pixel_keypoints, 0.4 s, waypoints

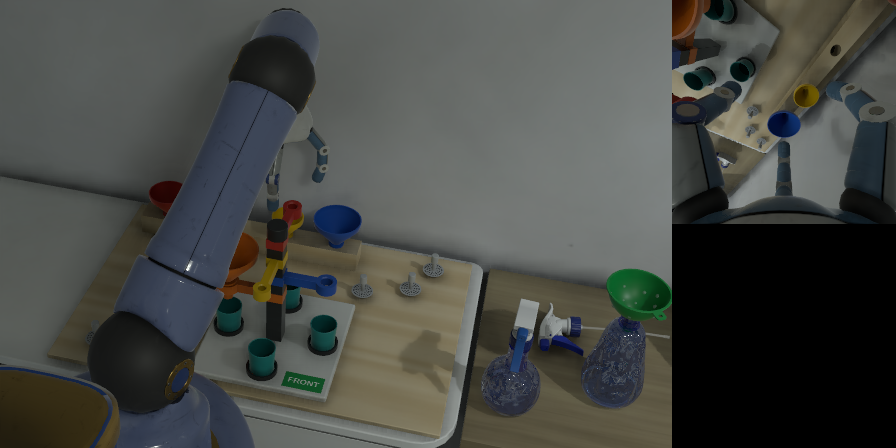R -86 -68 1604, -6 80 60, 16 -59 79, 104, tips 0 -60 147, 52 30 147, -52 30 147. Base. Camera 1140, 5 -78 -62

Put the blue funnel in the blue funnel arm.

R496367543482493543500426541t500500500i500500500m499500500 B500500500
